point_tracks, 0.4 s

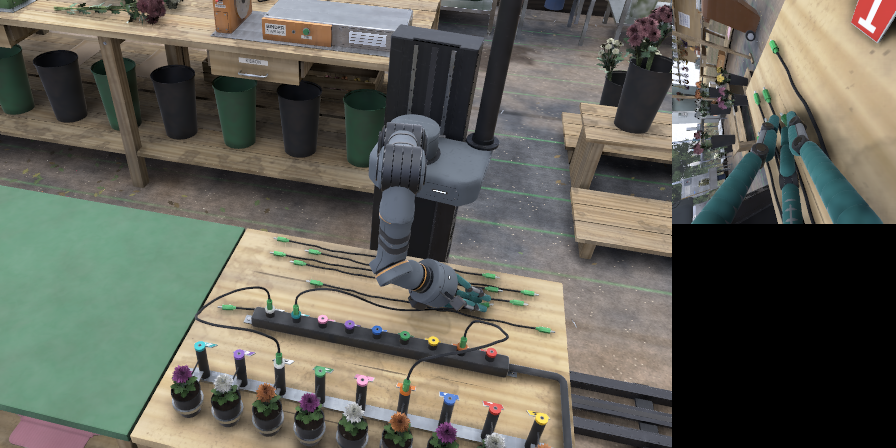R 349 187 1430, 78 32 53, -7 90 -44, 15. Base. Camera 1861, 2 -78 -63
0: (446.1, 287.8, 1.366)
1: (480.0, 293.9, 1.438)
2: (480.6, 307.9, 1.422)
base: (0.000, 0.000, 0.000)

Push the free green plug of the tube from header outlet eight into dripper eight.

0: (446.2, 285.9, 1.358)
1: (479.5, 296.1, 1.428)
2: (479.8, 304.0, 1.419)
